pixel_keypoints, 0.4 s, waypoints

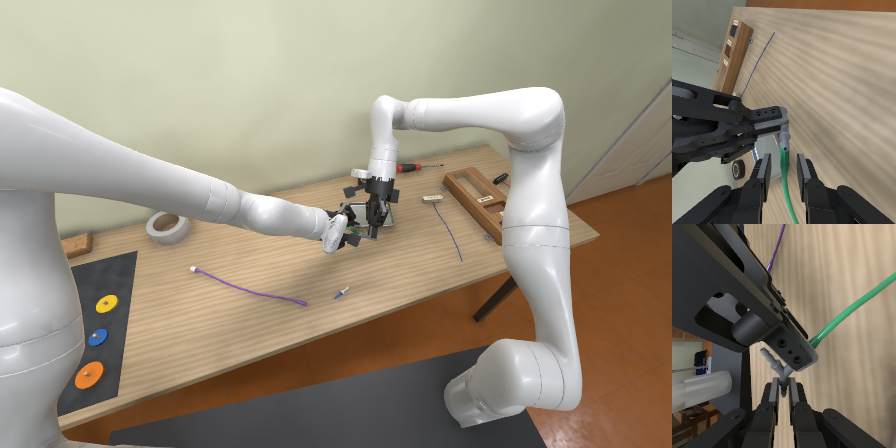R 103 17 766, -12 97 21, -19 -23 96, 10. L 42 18 757, 59 12 80, -36 92 13, 28. Camera 702, 0 -65 -76

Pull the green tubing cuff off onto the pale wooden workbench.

R542443500536509506535507494 L489501510513520509519496509
